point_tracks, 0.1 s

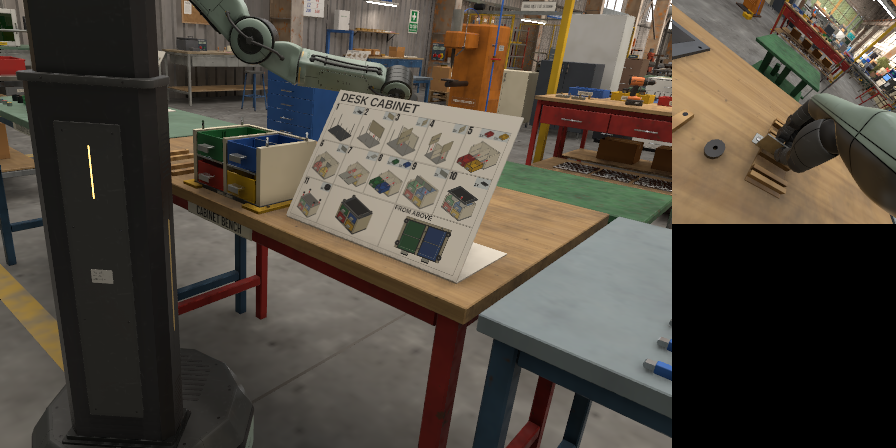R 205 -146 1367, -3 93 38, 68 -26 68, 0, tips 19 47 148, 30 64 149, 8 64 150, -13 49 73. Base. Camera 1233, 6 -94 -34
0: (415.7, 123.5, 1.322)
1: (409.4, 169.0, 1.360)
2: (413.8, 167.6, 1.374)
3: (0.019, 0.047, 0.148)
4: (0.030, 0.064, 0.149)
5: (0.008, 0.064, 0.150)
6: (-0.013, 0.049, 0.073)
base: (0.000, 0.000, 0.000)

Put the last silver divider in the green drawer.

0: (412.5, 111.6, 1.319)
1: (406.3, 157.5, 1.357)
2: (410.7, 156.3, 1.371)
3: (0.020, 0.058, 0.144)
4: (0.029, 0.059, 0.147)
5: (0.007, 0.057, 0.147)
6: (-0.013, 0.050, 0.071)
base: (0.000, 0.000, -0.001)
